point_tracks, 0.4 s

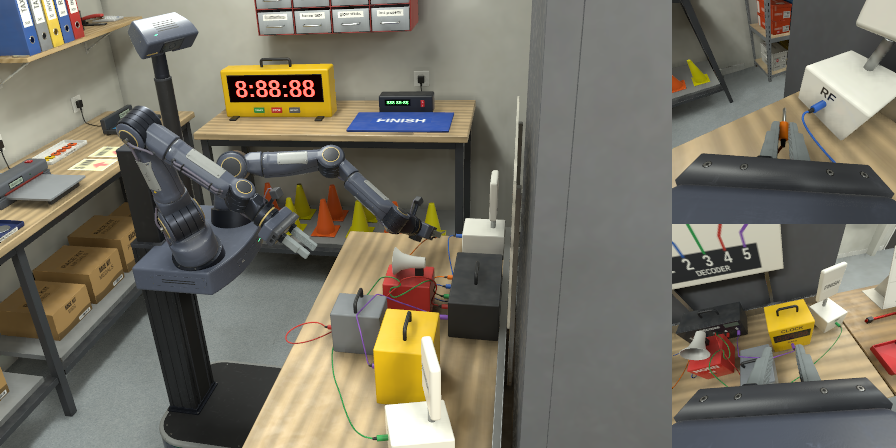R -71 64 1692, 79 61 -7, -41 44 -80, 32. L 351 34 2339, 70 21 69, 62 31 -72, 13. Base. Camera 1957, -8 -89 -45
0: (270.5, 219.3, 1.701)
1: (311.7, 243.5, 1.713)
2: (302.5, 253.1, 1.671)
10: (413.8, 225.4, 2.257)
11: (438.1, 234.0, 2.328)
12: (431.4, 231.1, 2.351)
base: (0.000, 0.000, 0.000)

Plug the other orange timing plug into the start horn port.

0: (270.5, 219.4, 1.701)
1: (311.7, 243.5, 1.713)
2: (302.5, 253.2, 1.671)
10: (397.8, 227.2, 2.215)
11: (424.2, 237.0, 2.278)
12: (420.7, 234.9, 2.294)
